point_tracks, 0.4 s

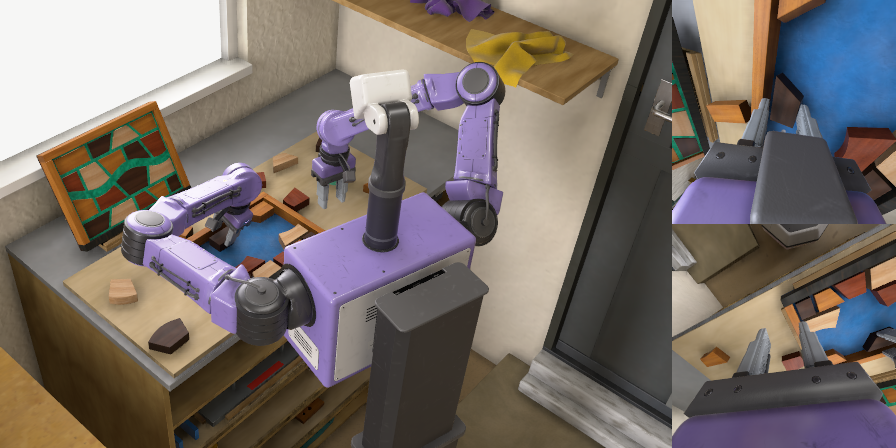R -10 -61 2058, -5 75 65, -83 33 -44, 42. L -277 22 2093, -30 55 78, 69 69 -23, 41. Base. Camera 1457, 5 -75 -65
0: (333.3, 158.0, 1.979)
1: (341.3, 193.8, 2.071)
2: (320.0, 201.8, 2.044)
10: (232.7, 204.1, 2.000)
11: (230.9, 240.5, 2.086)
12: (214.5, 223.3, 2.100)
base: (0.000, 0.000, 0.000)

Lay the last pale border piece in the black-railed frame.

0: (333.0, 158.0, 1.979)
1: (341.1, 193.8, 2.071)
2: (319.8, 201.8, 2.044)
10: (230.5, 202.8, 2.004)
11: (228.5, 239.1, 2.090)
12: (212.3, 221.8, 2.104)
